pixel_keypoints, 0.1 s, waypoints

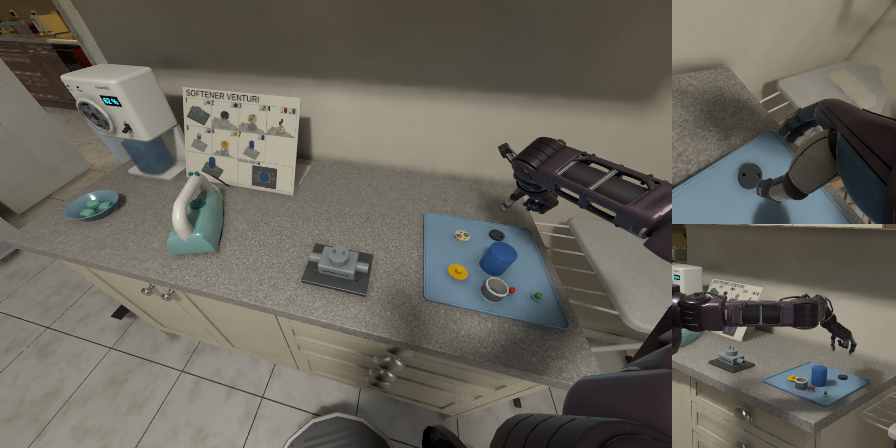R 447 -43 597, -4 51 86, 99 -11 11, 52, tips 13 7 105, 20 71 105, 5 72 105, -8 34 56, -18 32 50. Base. Camera 528, 0 -70 -72

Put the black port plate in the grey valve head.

R710421540665477525689474519t500499500i500500500m500499500r500501500l500500500 B501500500
